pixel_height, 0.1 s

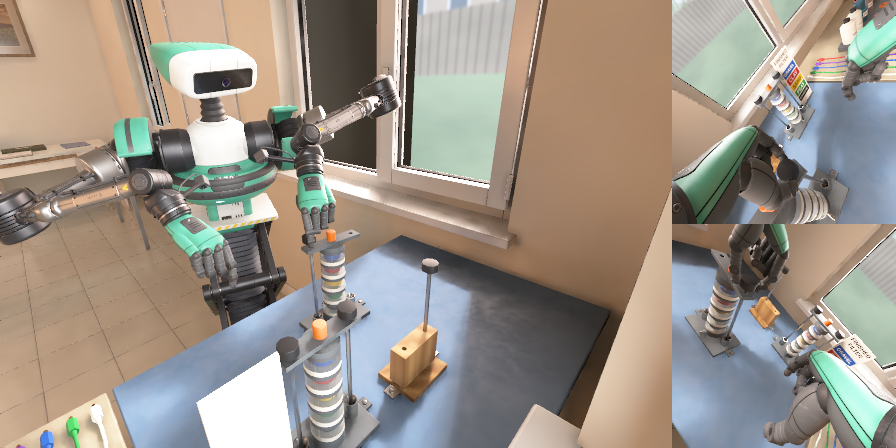R -261 368 586, 0 100 -1, 89 -1 -46, 49, tips 15 3 124, 15 90 125, 6 44 75, -10 40 66, -22 39 59. L -72 330 671, -1 100 1, -20 -1 98, 14, tips 15 -26 124, 16 -67 125, 6 -43 65, -10 -41 58, -21 -40 53. Base. Camera 583, -2 41 91, 100 5 0

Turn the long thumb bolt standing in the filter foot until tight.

R215276214t500500500i500500500m500500500r500500499l500500500 L310237254499547501486t502479494i503520494m500499498r499499498l500499499 B500500500
